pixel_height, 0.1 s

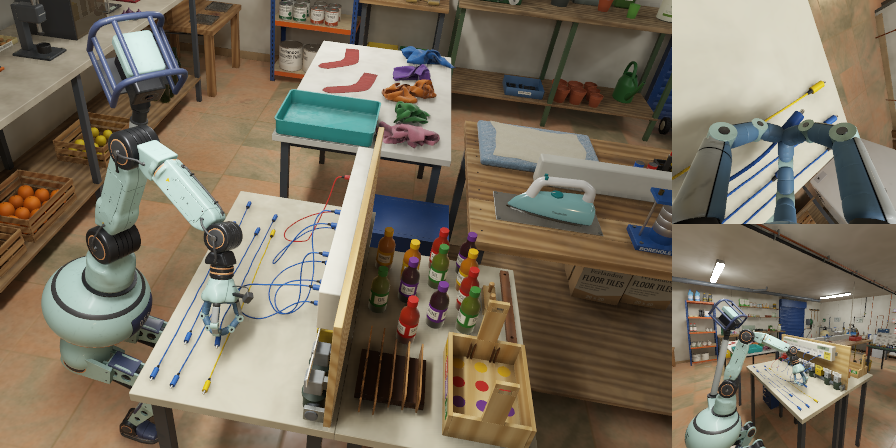R -211 1097 964, 0 87 -50, -90 -22 -37, 1, tips 0 -9 133, 5 3 130, -7 7 134. Base. Camera 1165, 5 60 80, 100 -8 0

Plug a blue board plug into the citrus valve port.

R230337071510475492499t500512491i490495492m517488485
